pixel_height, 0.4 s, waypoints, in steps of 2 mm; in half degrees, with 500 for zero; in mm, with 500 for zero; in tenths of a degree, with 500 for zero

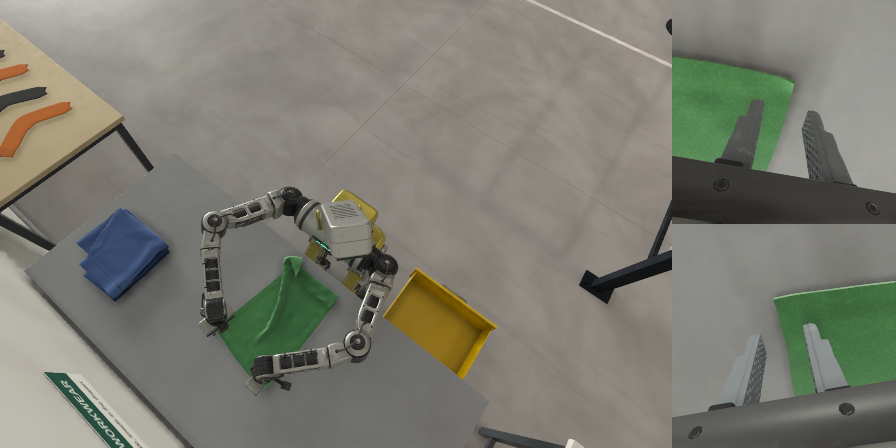R -352 1359 197, -16 97 -15, 70 22 67, 34. L -178 1360 19, -14 97 -18, -62 -22 -75, 34. Base. Camera 2217, 5 91 42, 100 -6 0

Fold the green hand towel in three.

R221328409517504481500 L263380408520502484500 B500500500
